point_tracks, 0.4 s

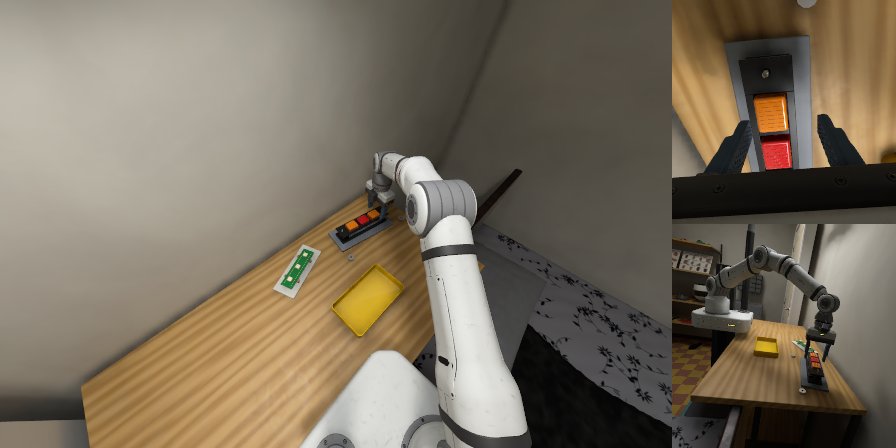R 162 -55 897, 0 65 76, 54 64 -55, 65. Base. Head 45 50. Camera 1633, 0 -64 -77
0: (379.8, 186.1, 0.805)
1: (368.7, 203.0, 0.920)
2: (382.3, 215.8, 0.874)
base: (0.000, 0.000, 0.000)
head: (0.783, 0.871)

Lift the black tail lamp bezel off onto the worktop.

0: (365.7, 190.2, 0.800)
1: (356.3, 206.7, 0.915)
2: (369.4, 219.8, 0.868)
